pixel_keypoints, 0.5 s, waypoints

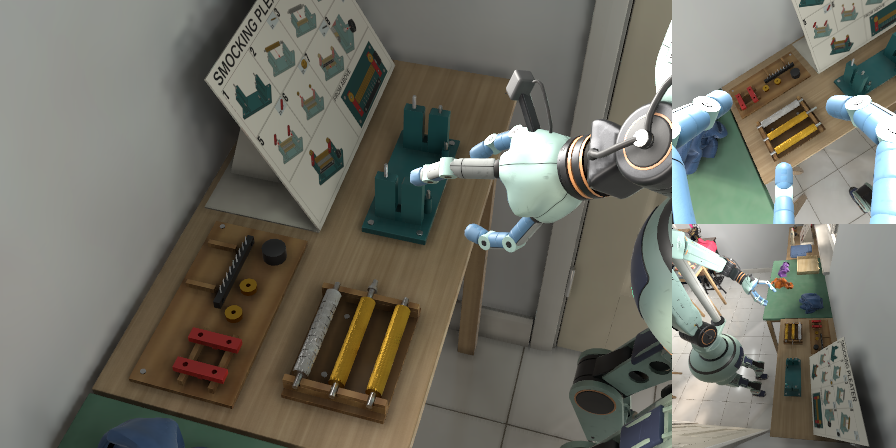R 134 -38 990, -60 9 79, 79 17 58, 86, tips 0 -57 147, 42 24 147, -42 24 147. Base. Camera 1051, -4 -68 -73

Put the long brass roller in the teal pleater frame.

R686394504592392535637457493t500520500i486492500m514492500 B500500500
